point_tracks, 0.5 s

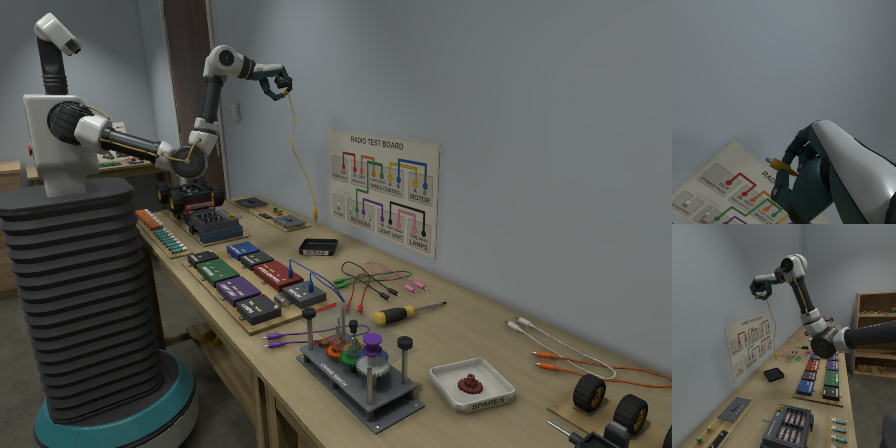R -153 -399 1411, 56 73 40, 66 -68 32, 0, tips 19 36 105, 19 56 107, 6 46 62, -10 43 56, -22 42 51. Base. Camera 533, -3 -95 -31
0: (262.5, 62.5, 1.363)
1: (284.0, 97.8, 1.408)
2: (288.5, 94.0, 1.414)
3: (0.019, 0.036, 0.105)
4: (0.019, 0.056, 0.107)
5: (0.006, 0.046, 0.062)
6: (-0.010, 0.043, 0.056)
7: (-0.022, 0.042, 0.051)
base: (0.000, 0.000, 0.000)

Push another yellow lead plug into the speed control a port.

0: (279.6, 66.1, 1.395)
1: (302.8, 96.7, 1.391)
2: (306.3, 95.2, 1.406)
3: (0.022, 0.059, 0.090)
4: (0.024, 0.035, 0.091)
5: (0.006, 0.046, 0.061)
